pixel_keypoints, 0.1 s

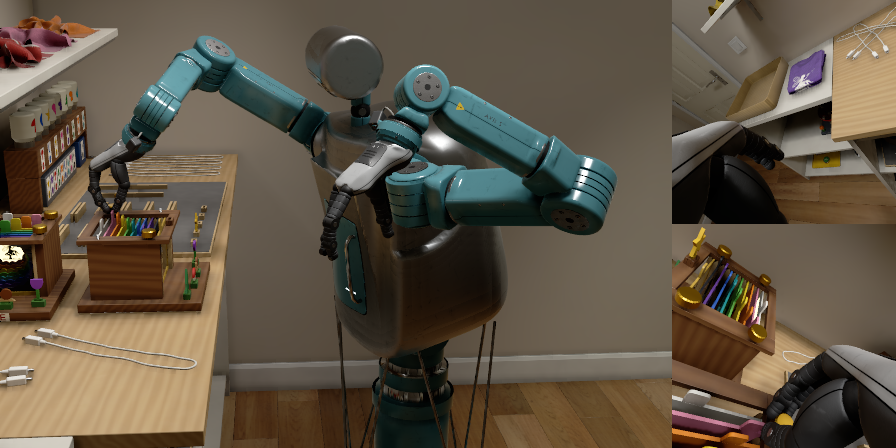R -434 -35 1748, -1 96 30, -93 -12 35, 8, tips 17 36 123, 23 54 124, 7 65 125. L 32 21 1261, 0 95 30, 73 -20 66, 96, tips 15 12 123, 21 -106 124, 4 -106 125. Base. Camera 638, 1 -96 -30

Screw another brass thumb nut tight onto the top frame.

R273380502285472501270469503t495496501i501503501m499500500 L522395501 B500500500
